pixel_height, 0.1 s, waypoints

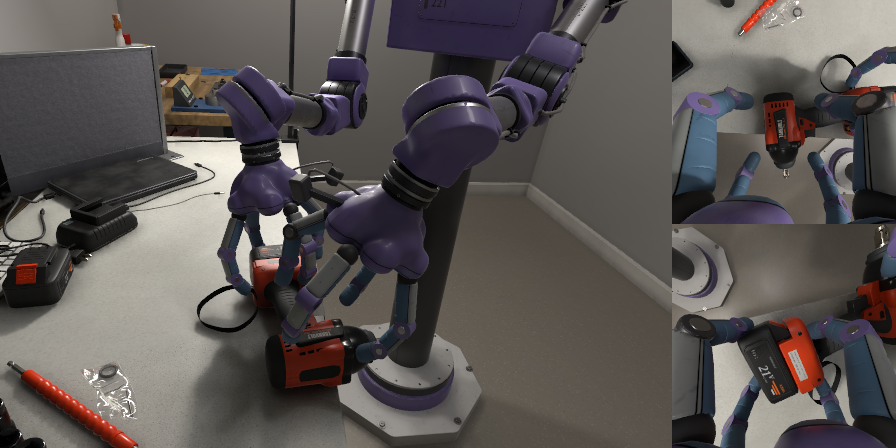R -61 411 622, 20 97 -13, -76 7 -65, 127, tips 0 -69 178, 56 -2 178, 7 77 178, -54 1 178. L 10 355 441, -43 90 -2, -76 -35 54, 119, tips 0 70 179, 69 0 179, 0 -69 179, -69 0 179. Camera 466, 3 46 89, 100 -7 0

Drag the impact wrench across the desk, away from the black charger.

R279264055500508499485t500536491i451503478m493443484r545500480 L324310110500500499501t500500500i501500500m500499500r499500500
